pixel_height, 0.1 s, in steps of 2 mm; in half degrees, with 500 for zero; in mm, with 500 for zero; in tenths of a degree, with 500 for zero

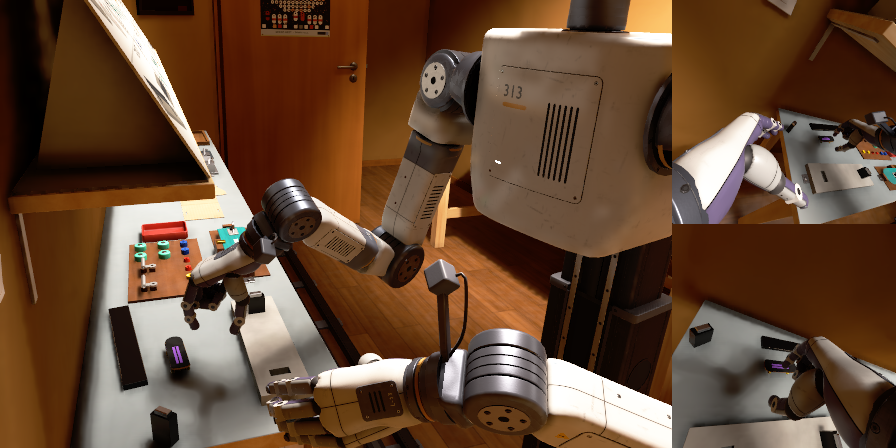R -178 458 756, -7 100 -2, -99 -7 7, 30, tips 14 16 124, 15 77 125, 6 44 74, -10 40 66, -21 39 59. L -4 391 535, -31 47 82, 91 -11 41, 96, tips 15 12 123, 21 -106 124, 4 -106 125, -13 -107 122, -28 -104 102. Base. Camera 1347, 1 36 93, 100 -2 0

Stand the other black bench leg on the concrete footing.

R196344444484514500501t500500500i500500500m500500500l500500500 L324376478500500500500 B500500500
